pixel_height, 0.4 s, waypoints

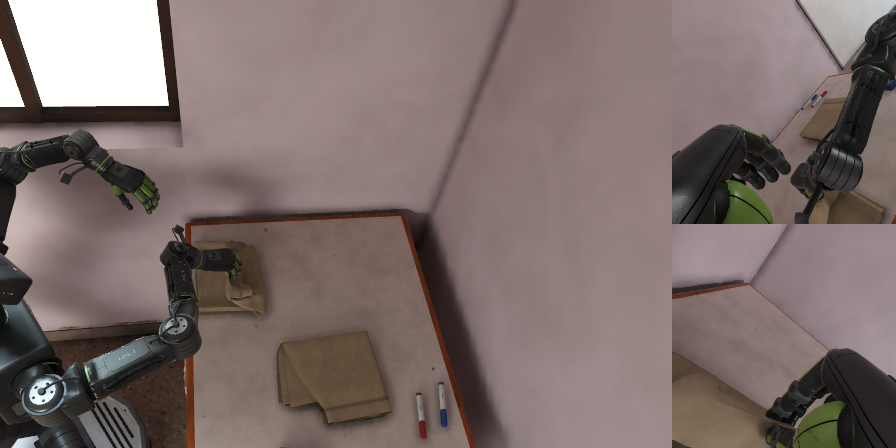R -135 1552 1061, 30 94 13, 90 -33 28, 1, tips 15 38 124, 22 53 127, 5 55 126, -12 48 120, -28 49 110. L -381 1291 1064, 32 94 -13, -88 35 33, 55, tips 15 -12 125, 21 -81 126, 4 -82 125, -12 -82 122, -28 -84 109. Base. Camera 1673, 10 77 63, 99 -13 0

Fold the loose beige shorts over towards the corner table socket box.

R230268120500500500499t505538480i496474487m500488494r500499499l500500500 L140206381500500500499t500501500i500500500m500501500l500500500 B500500500
